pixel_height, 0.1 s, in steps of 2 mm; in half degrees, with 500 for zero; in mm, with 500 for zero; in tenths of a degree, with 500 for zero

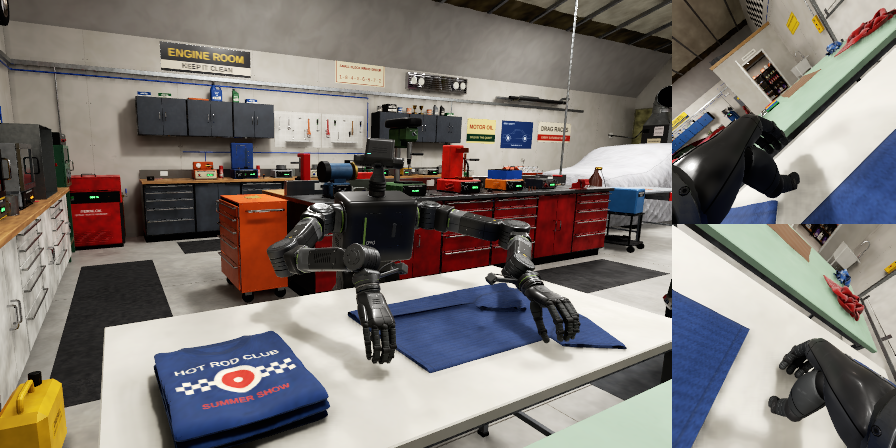R 108 451 918, -1 100 5, 29 5 -96, 44, tips 15 17 124, 21 76 126, 4 76 125, -13 77 122, -27 79 109. L 546 442 985, 9 88 -47, -16 48 86, 45, tips 15 -17 124, 21 -77 125, 4 -77 126, -12 -77 122, -27 -79 109. Base. Camera 1287, 0 16 99, 100 -1 0

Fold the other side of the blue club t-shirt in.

R382349419499498500501t500499500i500500500m500501500l500500500 L556334424504502500500t500500500i500499500m500500500r500500500l500500500
